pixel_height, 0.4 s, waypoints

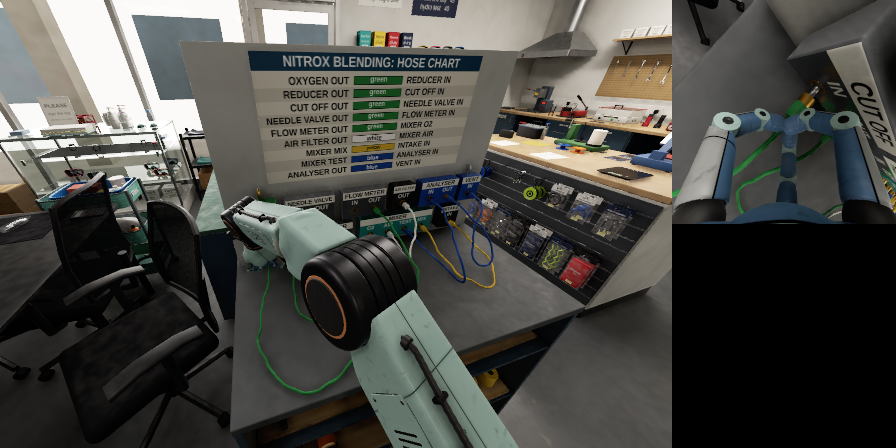R -205 495 567, -3 90 43, 82 -23 53, 0, tips 0 -7 134, 7 4 128, -3 10 135. Base. Head -17 32. Camera 562, 0 53 85, 100 0 0

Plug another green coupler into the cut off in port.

R267261067500500500502t500515488i489494492m516483481 B500500500
